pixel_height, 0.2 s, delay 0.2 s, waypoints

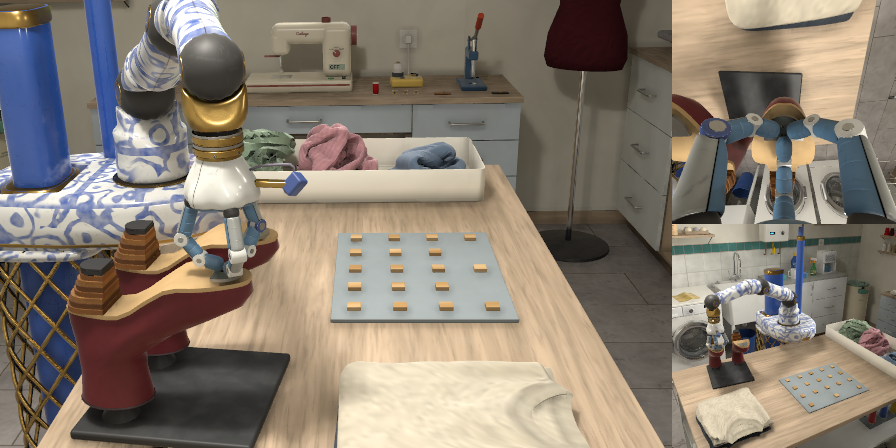R -142 398 889, 0 100 1, -61 1 -79, 10, tips 0 -14 132, 10 6 132, -11 6 132. Base. Camera 637, -1 36 93, 100 2 0

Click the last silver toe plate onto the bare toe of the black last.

R228284219501500501503t500500501i502501501m498501501 B500500500
